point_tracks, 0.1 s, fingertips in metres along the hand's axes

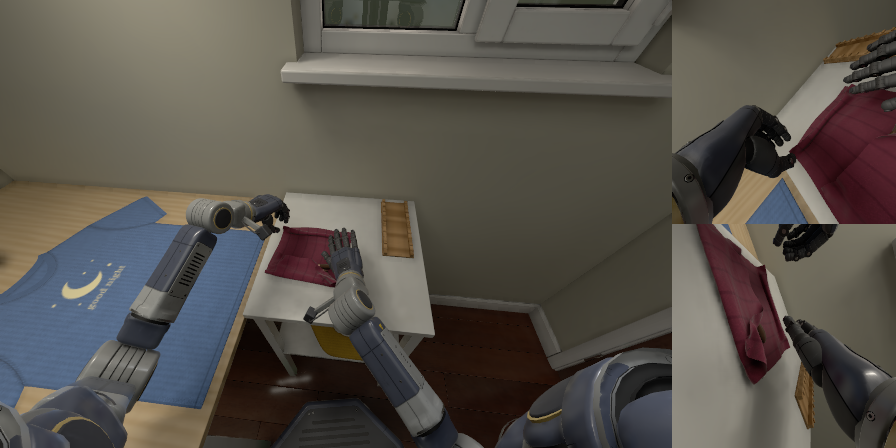R 41 121 699, 33 23 91, -39 -85 36, 30, tips 56 104 74, 26 144 97, 5 154 102, -18 145 97, -40 123 85. L -162 0 720, 12 49 87, -48 79 -38, 20, tips 15 -29 125, 21 -64 125, 4 -64 126, -13 -65 122, -28 -67 109. Base. Camera 1423, 0 -67 -74
0: (335.4, 262.2, 0.589)
1: (353.3, 274.1, 0.690)
2: (345.9, 258.1, 0.708)
3 thumb: (0.056, 0.104, 0.074)
4 index: (0.026, 0.144, 0.097)
5 middle: (0.005, 0.154, 0.102)
6 ring: (-0.018, 0.145, 0.097)
7 little: (-0.040, 0.123, 0.085)
10: (264.1, 199.6, 0.617)
11: (275.3, 228.6, 0.713)
12: (283.2, 217.6, 0.728)
13 thumb: (0.015, -0.029, 0.125)
14 index: (0.021, -0.064, 0.125)
15 middle: (0.004, -0.064, 0.126)
16 ring: (-0.013, -0.065, 0.122)
17 little: (-0.028, -0.067, 0.109)
base: (0.000, 0.000, 0.000)

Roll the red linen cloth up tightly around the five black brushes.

0: (340.2, 260.9, 0.594)
1: (358.2, 272.4, 0.694)
2: (350.4, 256.7, 0.713)
4 index: (0.026, 0.143, 0.097)
5 middle: (0.005, 0.154, 0.101)
6 ring: (-0.018, 0.145, 0.098)
7 little: (-0.040, 0.123, 0.086)
10: (264.2, 199.6, 0.617)
11: (275.4, 228.6, 0.713)
12: (283.2, 217.6, 0.729)
14 index: (0.021, -0.065, 0.125)
16 ring: (-0.013, -0.064, 0.122)
